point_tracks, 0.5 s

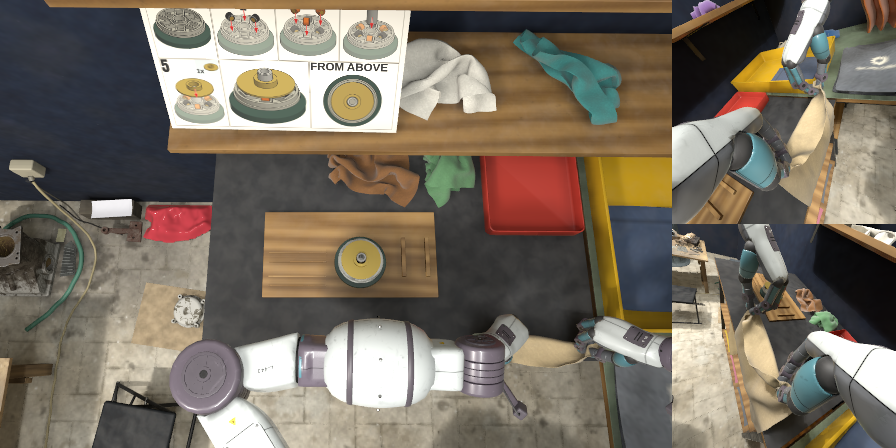R 549 271 1029, 0 42 91, -69 -66 31, 0, tips 22 54 150, 31 71 154, 6 68 152. L 334 266 1024, 0 42 91, -71 64 -30, 0, tips 22 -56 150, 30 -68 153, 6 -69 152. Base. Camera 1209, 0 -26 -97
0: (620.7, 337.5, 0.920)
1: (594.3, 352.5, 1.026)
2: (586.4, 345.6, 1.032)
3: (0.022, 0.054, 0.150)
4: (0.031, 0.071, 0.154)
5: (0.006, 0.068, 0.152)
10: (509.9, 335.9, 0.915)
11: (488.3, 350.7, 1.021)
12: (494.0, 343.9, 1.027)
13: (0.022, -0.056, 0.150)
14: (0.030, -0.068, 0.153)
15: (0.006, -0.069, 0.152)
base: (0.000, 0.000, 0.000)

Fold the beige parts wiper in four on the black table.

0: (614.7, 305.8, 0.939)
1: (588.6, 320.7, 1.048)
2: (581.1, 314.0, 1.054)
3: (0.024, 0.065, 0.146)
4: (0.030, 0.061, 0.149)
5: (0.006, 0.067, 0.152)
10: (505.3, 303.8, 0.935)
11: (484.5, 318.7, 1.044)
12: (490.2, 312.1, 1.050)
13: (0.024, -0.066, 0.146)
14: (0.029, -0.059, 0.149)
15: (0.006, -0.066, 0.151)
